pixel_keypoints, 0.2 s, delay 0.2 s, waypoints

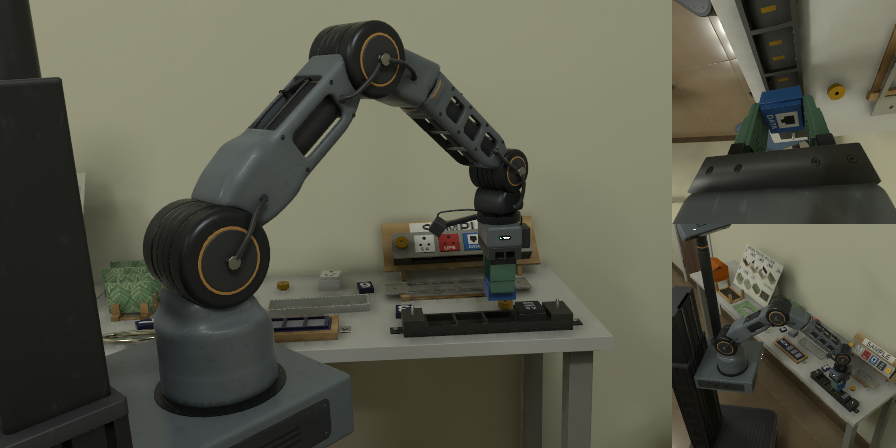R 274 94 1117, 6 97 24, 3 -24 97, 44. Base. Camera 458, -6 -97 -24

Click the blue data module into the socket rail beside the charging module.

R659504507663615511656599502 B500500500
